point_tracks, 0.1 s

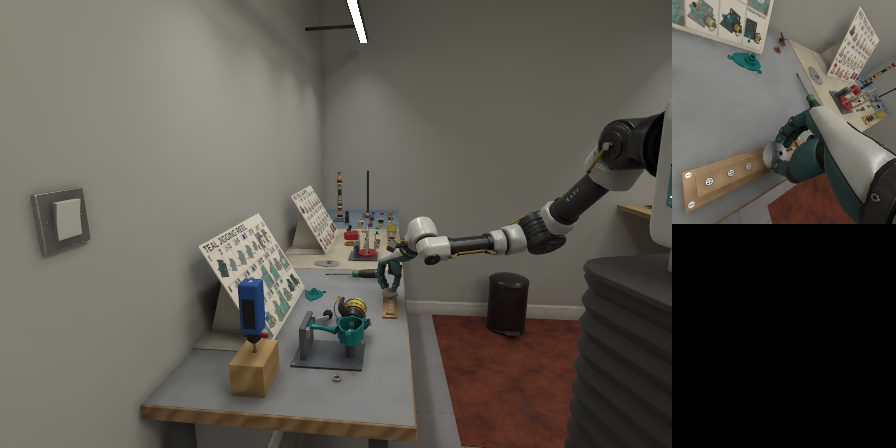R 166 193 1204, -1 97 25, -60 -20 77, 22, tips 15 28 124, 24 65 126, 7 65 125, -10 40 66, -21 39 60. Base. Camera 1300, -2 -98 -21
0: (390.0, 248.3, 1.174)
1: (393.1, 287.2, 1.188)
2: (383.6, 282.8, 1.220)
3: (0.015, 0.028, 0.124)
4: (0.024, 0.065, 0.126)
5: (0.007, 0.065, 0.125)
6: (-0.010, 0.040, 0.066)
7: (-0.021, 0.039, 0.060)
base: (0.000, 0.000, 0.000)

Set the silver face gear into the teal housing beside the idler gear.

0: (390.3, 250.2, 1.176)
1: (393.3, 289.0, 1.190)
2: (383.7, 284.5, 1.222)
3: (0.015, 0.028, 0.125)
5: (0.007, 0.066, 0.125)
6: (-0.010, 0.039, 0.066)
